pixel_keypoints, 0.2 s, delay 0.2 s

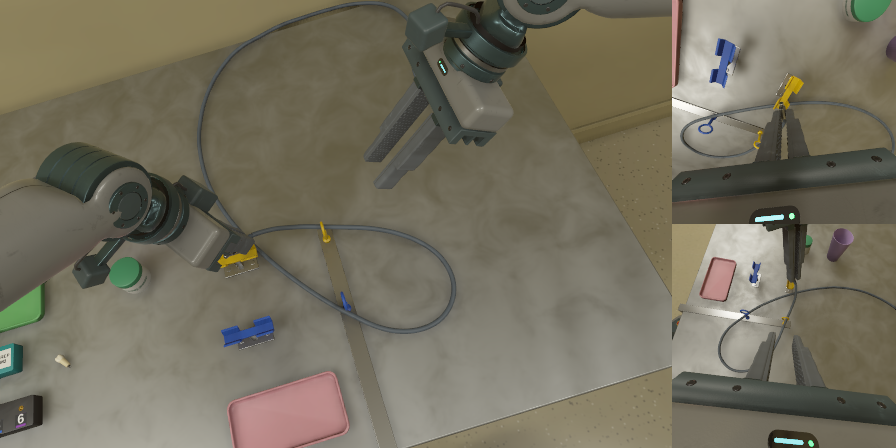R 55 -69 572, -43 51 74, -28 -86 43, 28. L -132 23 652, 28 20 94, -78 -53 34, 9. Camera 1521, -12 -41 -90

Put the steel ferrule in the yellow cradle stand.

R604305500551437500538389500 L325519526392525505398542508
